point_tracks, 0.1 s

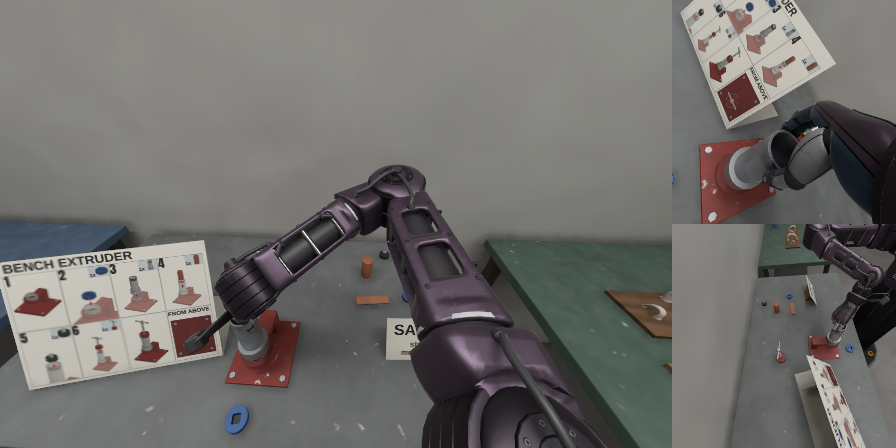R -186 187 445, 0 80 59, -67 -44 60, 42, tips 11 10 104, 18 64 105, 5 64 106, -9 36 47, -19 35 43. Base. Camera 615, 0 -80 -59
0: (223.4, 277.1, 0.373)
1: (248.1, 328.2, 0.426)
2: (235.2, 306.6, 0.463)
3: (0.011, 0.010, 0.104)
4: (0.018, 0.064, 0.105)
5: (0.005, 0.064, 0.106)
6: (-0.009, 0.036, 0.047)
7: (-0.019, 0.035, 0.043)
base: (0.000, 0.000, 0.000)

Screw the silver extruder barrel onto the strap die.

0: (221.0, 275.8, 0.374)
1: (246.5, 327.6, 0.426)
2: (232.8, 305.1, 0.465)
3: (0.011, 0.007, 0.104)
4: (0.018, 0.067, 0.105)
5: (0.005, 0.067, 0.106)
7: (-0.018, 0.035, 0.043)
